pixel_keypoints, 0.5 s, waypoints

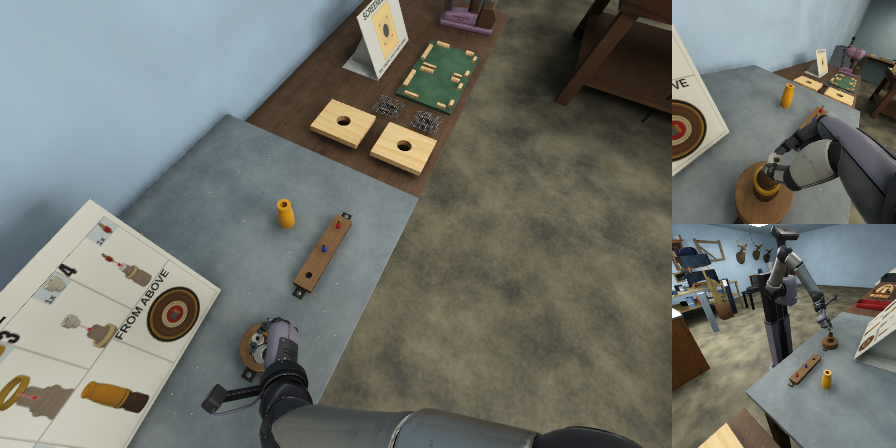R -132 194 548, -58 23 78, 32 -82 48, 6, tips 14 26 104, 13 51 105, 6 38 52, -8 36 47. Base. Camera 689, 4 -50 -87

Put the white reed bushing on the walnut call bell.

R455677533420678530424662524t501516495i502485494m500500500r500500500
